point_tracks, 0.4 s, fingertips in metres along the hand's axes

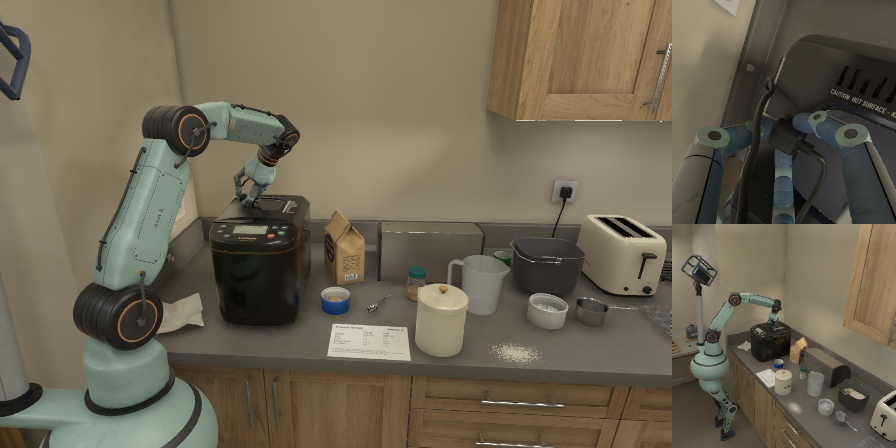R -279 -81 1267, -52 68 51, 80 60 2, 24, tips 0 -20 147, 20 7 147, -17 9 146. Base. Camera 699, -1 -93 -37
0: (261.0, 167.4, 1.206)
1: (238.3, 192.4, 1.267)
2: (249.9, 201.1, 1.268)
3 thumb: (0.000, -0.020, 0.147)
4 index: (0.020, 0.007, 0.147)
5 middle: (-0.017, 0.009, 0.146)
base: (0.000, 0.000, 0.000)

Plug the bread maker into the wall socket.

0: (270.0, 176.4, 1.205)
1: (241.8, 193.2, 1.264)
2: (248.0, 200.8, 1.269)
3 thumb: (0.000, -0.013, 0.143)
4 index: (0.009, 0.005, 0.143)
5 middle: (-0.010, 0.005, 0.143)
